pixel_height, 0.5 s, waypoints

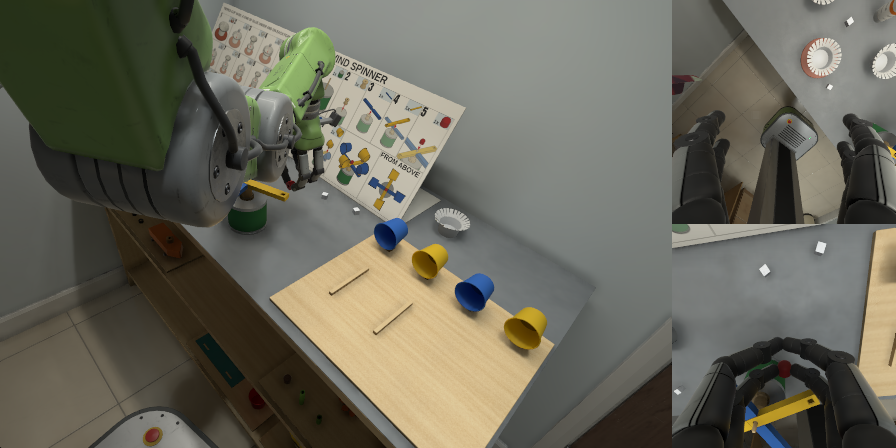R -24 461 698, 0 100 1, 63 1 -78, 0, tips 18 -7 143, 18 5 142, -18 14 146, -18 -13 146. L -427 334 771, 0 100 -1, 100 0 8, 126, tips 18 74 147, 18 -74 147, -18 -74 147, -18 74 147. Base. Camera 568, 8 63 77, 99 -12 0

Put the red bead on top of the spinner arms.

R299167134523496491507t500496502i500505503m500495498r500505498 L100083233500500500500 B500500500
